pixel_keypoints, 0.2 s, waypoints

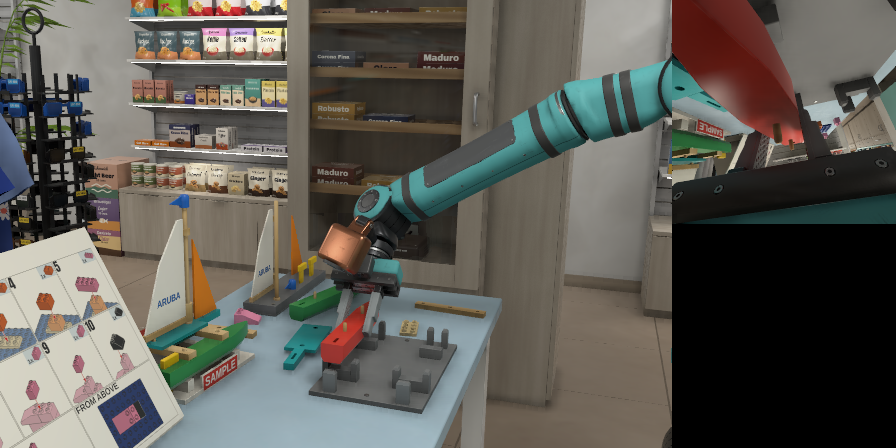R 29 168 1225, -25 83 -50, 94 8 -33, 35. Base. Camera 1258, 1 -98 -21

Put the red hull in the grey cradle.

R533559500511651495523655505
